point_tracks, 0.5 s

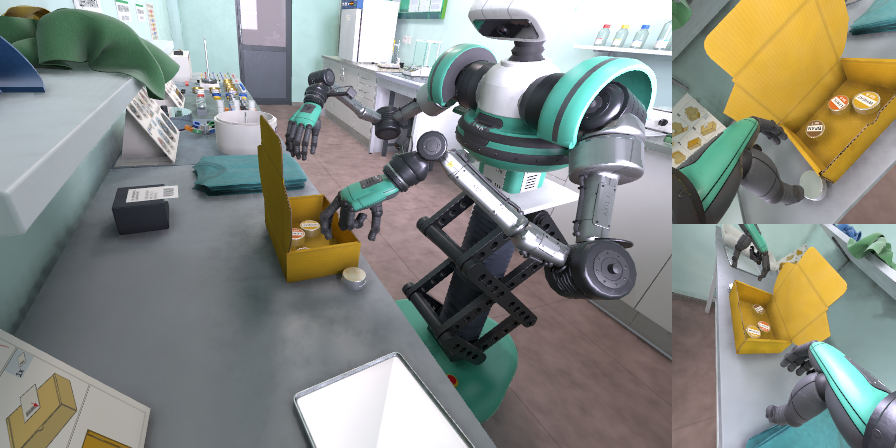R -82 -208 972, -10 90 43, -32 38 -87, 62, tips 15 8 124, 21 85 126, 4 85 125, -13 86 122, -27 88 109. L 29 18 667, -16 86 49, 98 9 16, 73, tips 15 -2 124, 24 -90 125, 7 -91 126, -10 -40 66, -21 -39 60. Base. Camera 1244, 7 -86 -50
0: (309.5, 108.2, 0.921)
1: (312.2, 148.9, 1.008)
2: (300.9, 154.2, 0.937)
3: (0.015, 0.008, 0.124)
4: (0.021, 0.085, 0.126)
5: (0.004, 0.085, 0.125)
6: (-0.013, 0.086, 0.122)
7: (-0.027, 0.088, 0.109)
10: (361.5, 176.0, 0.609)
11: (372.1, 233.9, 0.675)
12: (326.4, 229.7, 0.660)
13: (0.015, -0.002, 0.124)
14: (0.024, -0.090, 0.125)
15: (0.007, -0.091, 0.126)
16: (-0.010, -0.040, 0.066)
17: (-0.021, -0.039, 0.060)
base: (0.000, 0.000, 0.000)

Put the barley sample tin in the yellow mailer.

3: (0.015, 0.009, 0.125)
5: (0.005, 0.086, 0.125)
10: (366.3, 188.7, 0.614)
11: (375.9, 242.0, 0.688)
12: (333.8, 245.7, 0.653)
14: (0.024, -0.091, 0.125)
15: (0.006, -0.091, 0.125)
16: (-0.010, -0.041, 0.066)
